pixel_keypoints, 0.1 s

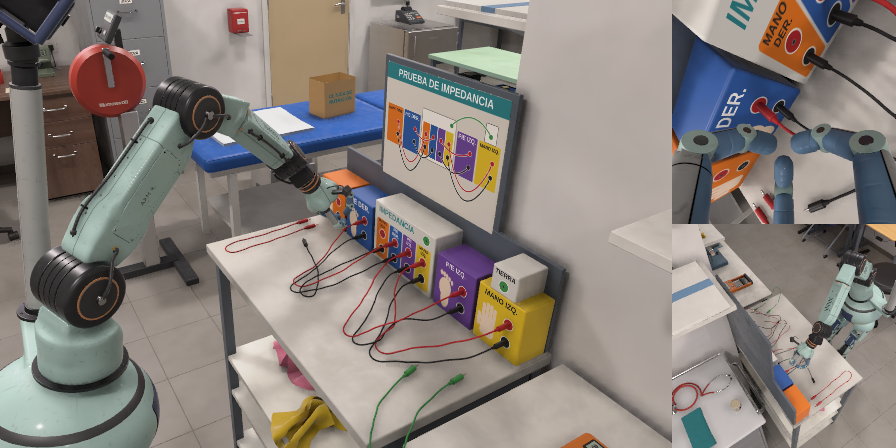R 21 -14 1548, 55 55 63, -67 74 -7, 16, tips 0 -16 132, 14 8 133, -14 8 133. Camera 1677, 1 -88 -47

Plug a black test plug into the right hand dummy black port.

R481453499509485501502497501t500500500i498499499m502499499
